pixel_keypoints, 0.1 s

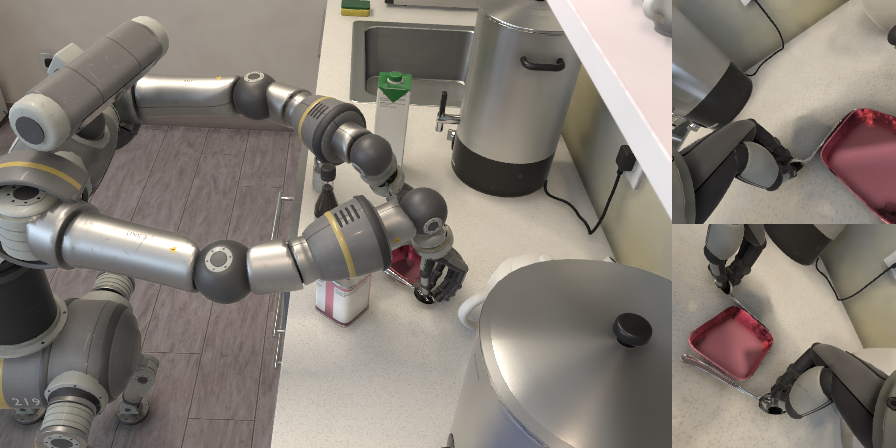R 165 114 1128, -21 86 46, 79 -13 59, 0, tips 12 30 104, 18 37 104, 3 40 103, -11 38 102, -24 40 92. L 131 13 1257, -12 81 57, -87 19 -45, 0, tips 13 -33 104, 17 -43 105, 4 -43 105, -10 -37 102, -23 -39 92. Camera 824, 4 -77 -64

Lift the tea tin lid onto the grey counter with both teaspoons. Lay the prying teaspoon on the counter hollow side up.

R614502495t504526488i497482489m502490494r500500500l500500500 L579424495562505495570502495t502475488i498521488m501514490r501501499l500500500
